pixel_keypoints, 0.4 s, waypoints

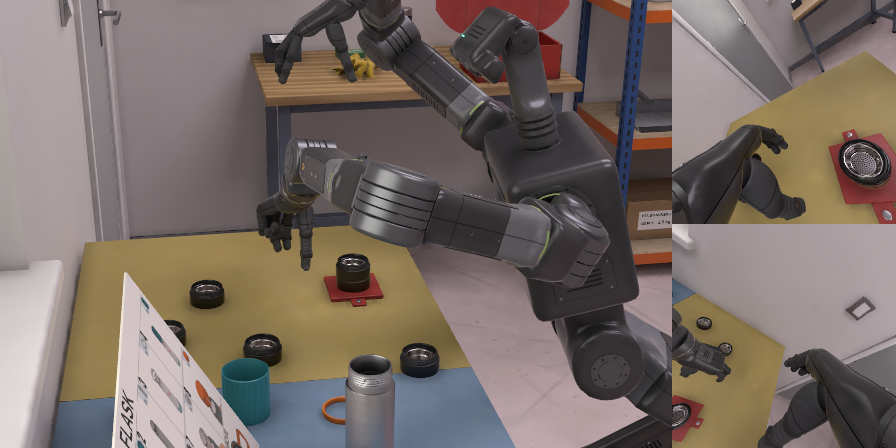R -32 -253 1795, 0 92 38, -100 1 0, 96, tips 15 -12 123, 21 106 124, 4 106 125, -13 107 122, -28 104 102. L -72 48 1767, 1 93 38, 47 33 -82, 73, tips 15 -3 125, 24 -90 126, 7 -91 125, -10 -40 66, -21 -39 59. Base. Camera 794, 0 -93 -38

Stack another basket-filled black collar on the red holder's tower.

R480173500 L394454492409570491386539494i500500500m500500500r500500500l501500500 B500500500
